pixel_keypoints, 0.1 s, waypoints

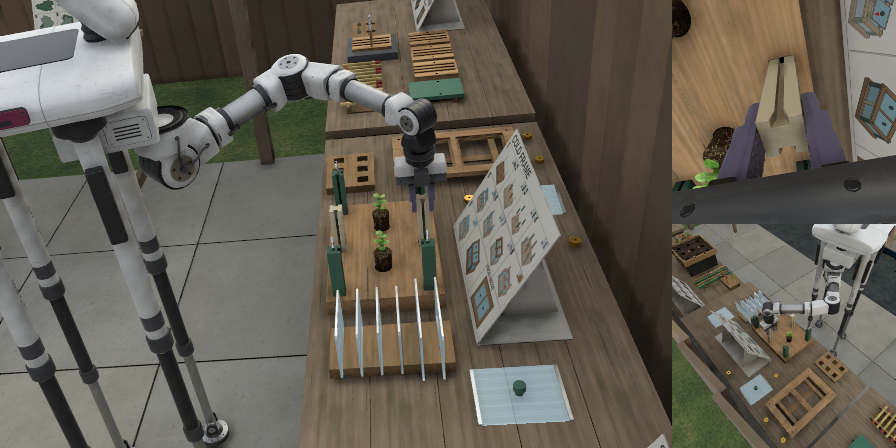R 199 -43 1639, 12 82 56, 99 -9 -9, 28. Base. Camera 1058, -11 -82 -56

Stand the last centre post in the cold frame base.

R582406502581474501589472502 B500500500
